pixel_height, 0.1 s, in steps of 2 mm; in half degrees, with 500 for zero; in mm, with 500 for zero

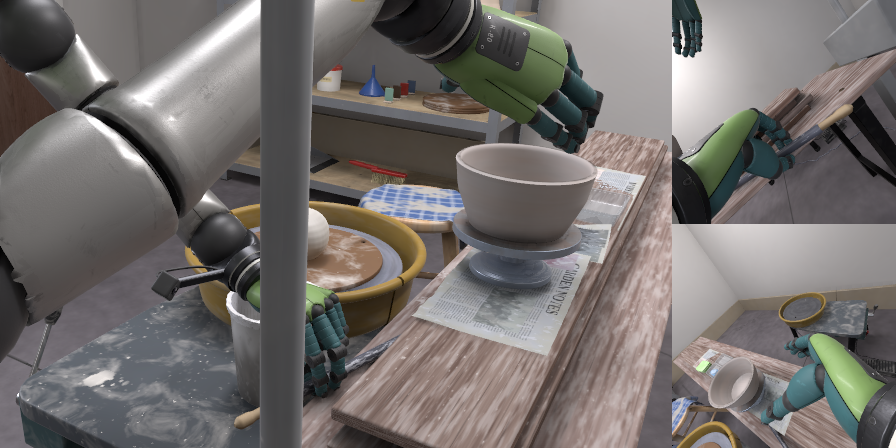R 165 119 623, 19 56 80, 95 10 -30, 96, tips 15 -12 123, 21 106 124, 4 106 125, -13 107 122, -28 104 102. L 1 462 667, 42 84 -33, -59 53 61, 11, tips 15 -33 124, 24 -57 125, 6 -61 125, -10 -40 66, -21 -39 60. Camera 1065, 2 37 93, 100 -4 0

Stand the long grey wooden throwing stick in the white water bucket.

L319381301500500500489t501485495i499505498m499509497r500500497l500500498
